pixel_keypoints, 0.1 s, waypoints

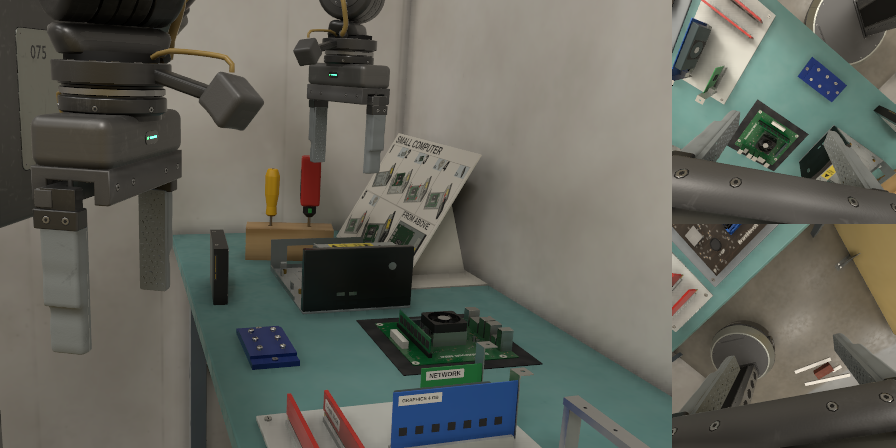R -142 49 456, -4 98 22, -15 21 -97, 110. L 10 -86 917, -5 98 21, -64 -20 75, 99. Base. Camera 411, 4 -98 -21

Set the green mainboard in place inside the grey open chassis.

R279333500 L531302531488430506566443555 B500500500
